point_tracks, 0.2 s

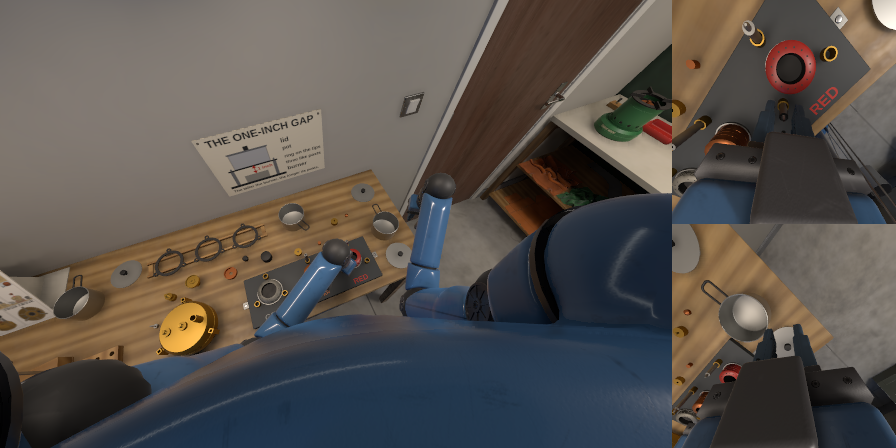R 287 -25 813, 4 33 94, 97 19 -11, 27. L 28 155 819, 12 35 93, 79 53 -30, 27. Base. Camera 859, 0 -49 -87
0: (425.3, 202.2, 0.700)
1: (407.5, 214.9, 0.815)
2: (420.6, 217.4, 0.810)
10: (339.2, 258.8, 0.708)
11: (347.8, 269.1, 0.812)
12: (337.6, 261.6, 0.826)
base: (0.000, 0.000, 0.000)

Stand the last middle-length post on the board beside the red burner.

10: (339.2, 258.8, 0.707)
11: (347.8, 269.1, 0.812)
12: (337.6, 261.6, 0.826)
